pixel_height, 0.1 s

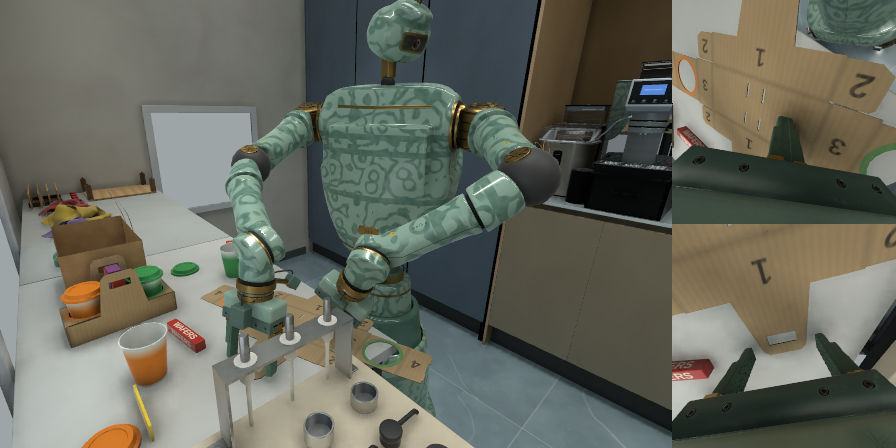R -152 434 514, -10 98 -16, 87 1 -49, 84. L -19 441 623, -42 88 24, 76 48 -44, 0. Base. Camera 456, 0 32 95, 100 -1 0

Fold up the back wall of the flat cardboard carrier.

R249358022500500500500 L324330005500500499501 B500500500
